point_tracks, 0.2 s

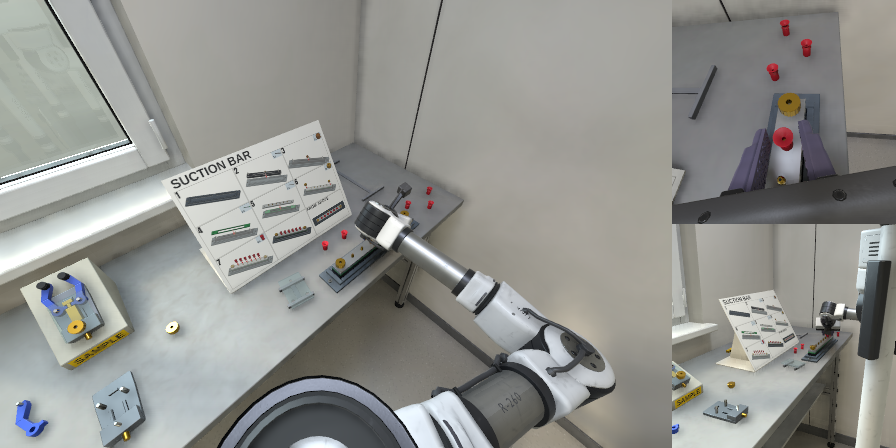R 171 -14 761, 41 -2 91, 85 36 -37, 30. Base. Head -9 46. Camera 598, 0 -70 -72
0: (384.8, 218.6, 0.652)
1: (386.8, 215.1, 0.771)
2: (403.3, 221.4, 0.752)
base: (0.000, 0.000, 0.000)
head: (-0.159, 0.799)

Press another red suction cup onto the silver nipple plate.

0: (385.6, 214.2, 0.641)
1: (387.5, 211.4, 0.760)
2: (404.3, 217.6, 0.741)
